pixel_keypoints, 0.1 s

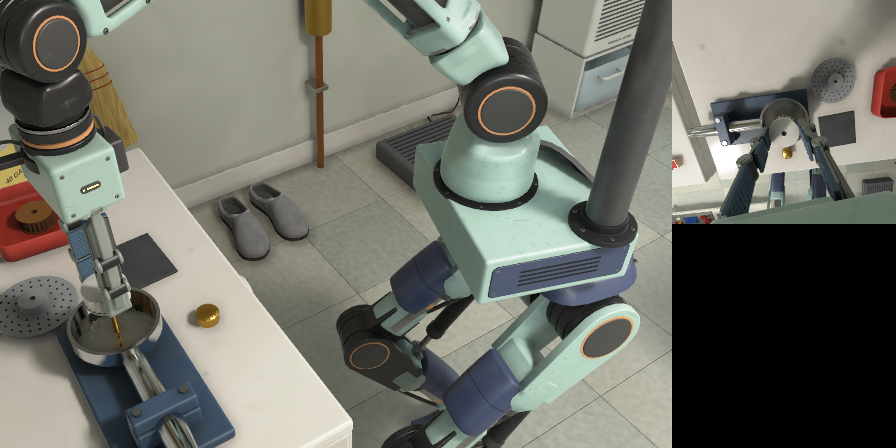R -244 59 782, 0 76 66, -64 -50 58, 47. Base. Camera 678, 0 -75 -66

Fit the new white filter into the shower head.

R240450502281609503254562500 B500500500
